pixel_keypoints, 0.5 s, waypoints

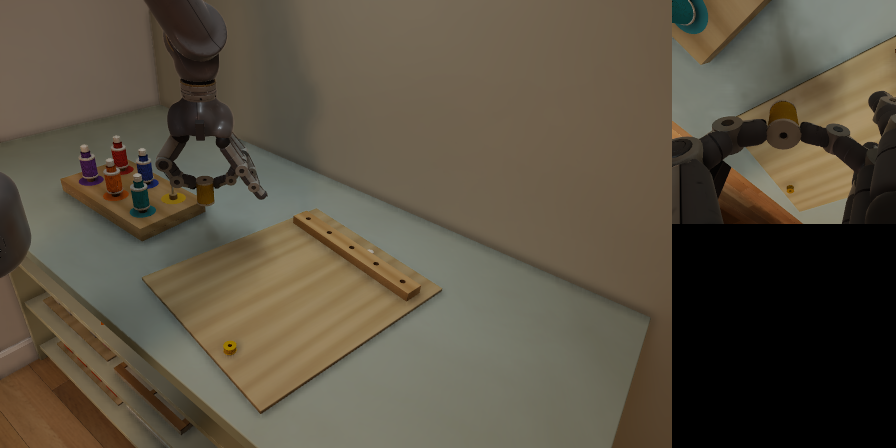R -252 -74 926, -9 84 54, 97 -4 22, 28, tips 0 -27 157, 30 95 176, 0 24 160, -30 104 173. Base. Camera 606, 8 -84 -53

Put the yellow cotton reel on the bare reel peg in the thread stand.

R326298615325380610340380605t500505499i500500500m500492497r500504497 B500500500
